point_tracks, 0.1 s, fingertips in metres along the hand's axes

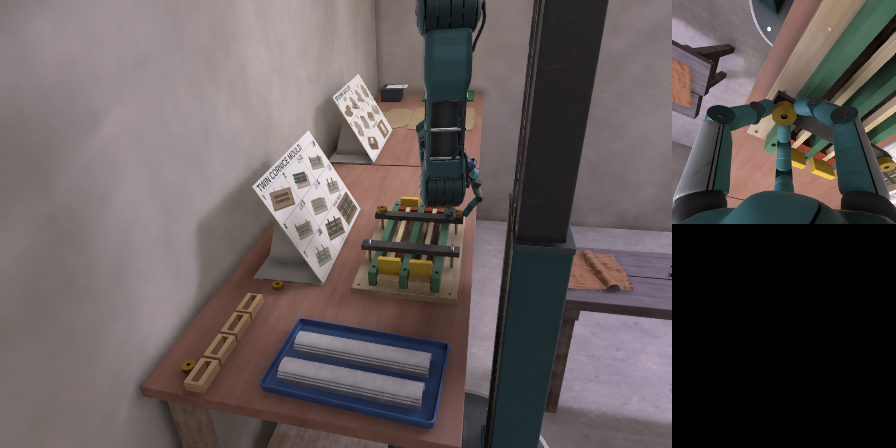R 330 -34 1304, 8 88 47, -97 -5 26, 27, tips 0 -22 151, 19 11 151, -18 10 152. Base. Camera 701, -8 -88 -47
0: (457.9, 169.5, 1.247)
1: (464.8, 210.8, 1.298)
2: (447.2, 210.0, 1.310)
3 thumb: (0.000, -0.022, 0.151)
4 index: (0.019, 0.011, 0.151)
5 middle: (-0.018, 0.010, 0.152)
base: (0.000, 0.000, 0.000)

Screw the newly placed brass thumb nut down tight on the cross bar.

0: (457.7, 169.6, 1.246)
1: (464.4, 209.0, 1.307)
2: (447.1, 212.0, 1.299)
3 thumb: (0.000, -0.024, 0.150)
4 index: (0.020, 0.012, 0.150)
5 middle: (-0.019, 0.011, 0.151)
